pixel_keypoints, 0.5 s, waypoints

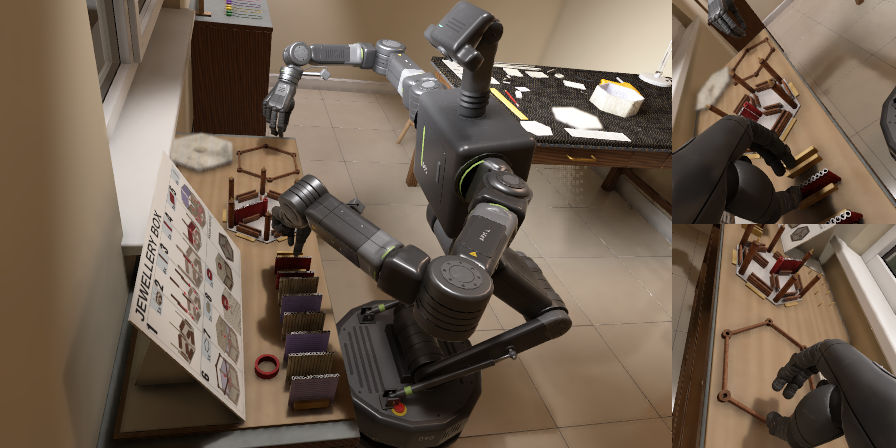R -164 -282 1463, -14 78 61, -34 54 -77, 21, tips 15 29 124, 24 65 125, 6 65 125, -10 41 66, -21 39 60. L -86 46 1049, -15 78 61, 17 62 -76, 18, tips 15 -31 124, 23 -64 125, 6 -63 125, -10 -40 66, -22 -39 59. Base. Camera 775, 14 -78 -61

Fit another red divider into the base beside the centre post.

R448303500449354503441364498t500499500i500500500m500500500r500500499l500500500 L463481516458553518456540512t500496500i500506500m500506500r500500501l501500500 B500500500
